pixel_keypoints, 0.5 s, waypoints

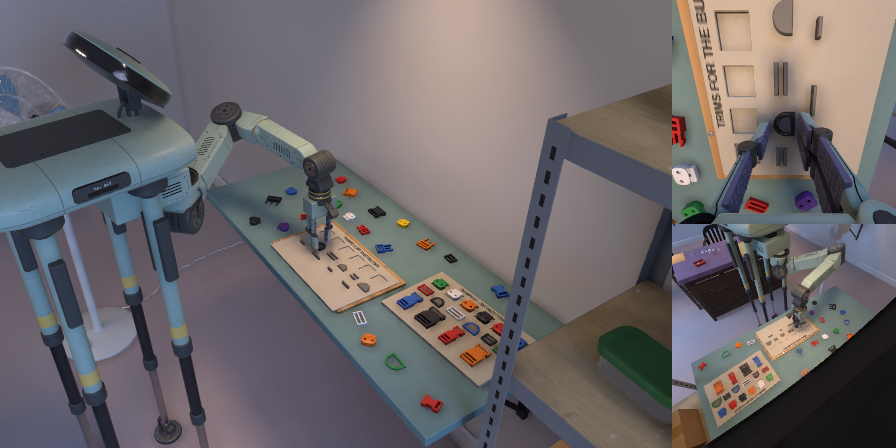R -46 42 1743, -1 83 56, -85 30 -44, 36. Base. Camera 1042, 0 -83 -55

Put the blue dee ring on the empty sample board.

R482443516488487522477504507 B500500500
